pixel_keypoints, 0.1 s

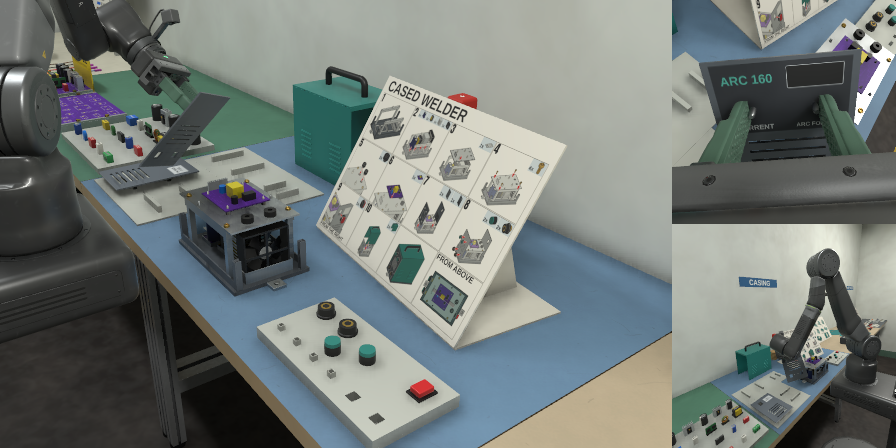R -255 -213 1198, 69 71 -11, -27 10 -96, 57. Base. Camera 1339, 0 -90 -44

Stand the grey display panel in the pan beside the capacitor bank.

R316252496370313480349308490
